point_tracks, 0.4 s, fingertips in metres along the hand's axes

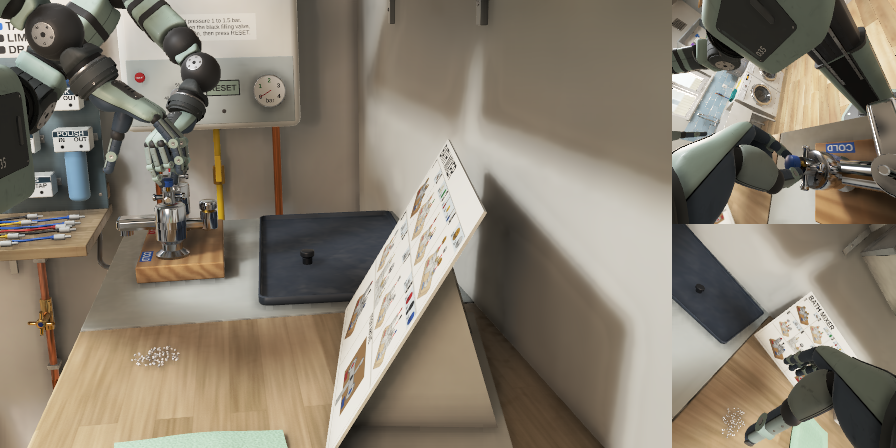R -254 -78 1017, 2 97 26, 100 -2 -1, 81, tips 13 -10 103, 18 89 104, 3 90 105, -11 90 102. L -292 -77 1322, 9 97 21, 60 -22 77, 6, tips 13 -27 105, 13 -54 105, 6 -38 53, -8 -36 47. Base. Camera 433, -2 -97 -26
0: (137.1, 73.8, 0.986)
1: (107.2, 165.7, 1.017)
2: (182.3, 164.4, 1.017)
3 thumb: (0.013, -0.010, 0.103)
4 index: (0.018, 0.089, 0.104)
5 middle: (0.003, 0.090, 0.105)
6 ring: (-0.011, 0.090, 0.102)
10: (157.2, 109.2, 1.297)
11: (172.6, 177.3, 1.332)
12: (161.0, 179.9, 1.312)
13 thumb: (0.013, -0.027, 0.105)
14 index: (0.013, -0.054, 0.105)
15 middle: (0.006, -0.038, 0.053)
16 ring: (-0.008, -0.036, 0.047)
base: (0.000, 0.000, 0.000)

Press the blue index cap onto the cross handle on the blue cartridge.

0: (136.9, 73.5, 0.987)
1: (107.1, 165.4, 1.018)
2: (182.2, 164.0, 1.017)
10: (154.1, 112.1, 1.304)
11: (171.3, 180.0, 1.332)
12: (162.5, 182.0, 1.317)
13 thumb: (0.013, -0.035, 0.102)
14 index: (0.014, -0.046, 0.104)
